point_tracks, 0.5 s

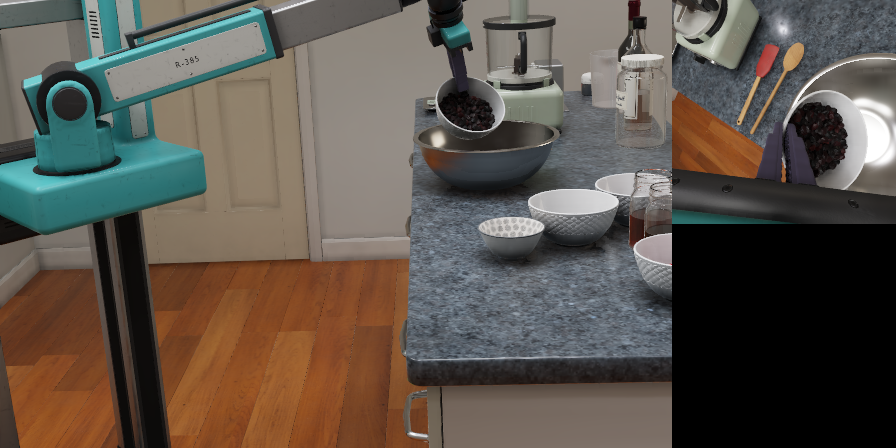R 269 -303 2160, 25 69 68, 25 63 -73, 5. Camera 573, -6 -95 -30
0: (450.8, 36.5, 2.078)
1: (458.3, 79.0, 2.169)
2: (462.4, 85.3, 2.150)

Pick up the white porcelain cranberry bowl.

0: (464.1, 55.1, 2.037)
1: (467.8, 86.4, 2.145)
2: (470.0, 93.7, 2.135)
